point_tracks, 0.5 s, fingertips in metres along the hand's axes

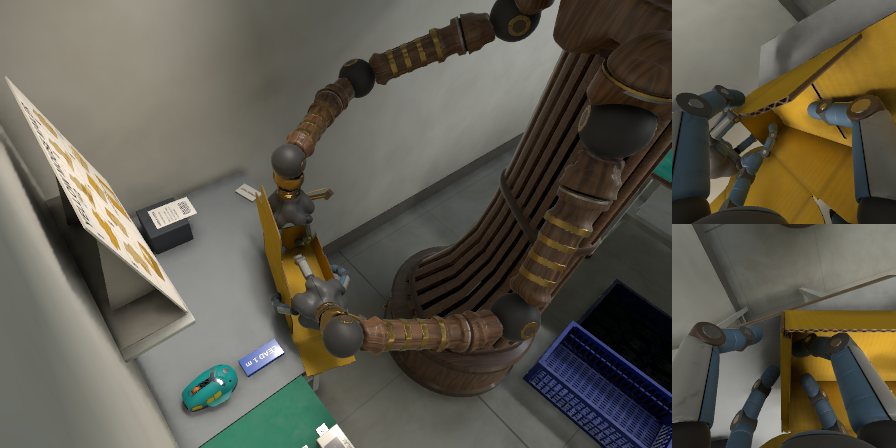R -132 39 1246, -7 66 74, -42 66 -63, 79, tips 0 -53 180, 26 -1 175, 1 46 174, -24 2 177. L -75 151 1123, -31 -25 92, 29 90 34, 96, tips 0 56 179, 78 -3 180, 0 -60 179, -79 7 180. Base. Camera 1808, 6 -66 -75
0: (288.2, 207.5, 1.156)
1: (296.8, 225.2, 1.276)
2: (279.7, 248.7, 1.215)
3 thumb: (0.000, -0.053, 0.180)
4 index: (0.026, -0.001, 0.175)
5 middle: (0.001, 0.046, 0.174)
6 ring: (-0.024, 0.002, 0.177)
10: (318.9, 301.4, 1.013)
11: (312.6, 300.9, 1.143)
12: (298.6, 262.5, 1.103)
13 thumb: (0.000, 0.056, 0.179)
14 index: (0.078, -0.003, 0.180)
15 middle: (0.000, -0.060, 0.179)
16 ring: (-0.079, 0.007, 0.180)
base: (0.000, 0.000, 0.000)

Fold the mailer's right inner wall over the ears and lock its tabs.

0: (287.7, 207.6, 1.156)
1: (299.6, 221.0, 1.288)
2: (275.8, 253.6, 1.203)
3 thumb: (0.000, -0.072, 0.179)
4 index: (0.029, 0.004, 0.172)
5 middle: (0.001, 0.064, 0.173)
6 ring: (-0.022, 0.001, 0.177)
10: (318.9, 303.4, 1.020)
11: (314.2, 306.0, 1.154)
12: (297.0, 259.7, 1.104)
13 thumb: (0.000, 0.082, 0.181)
14 index: (0.074, -0.003, 0.180)
16 ring: (-0.067, 0.008, 0.180)
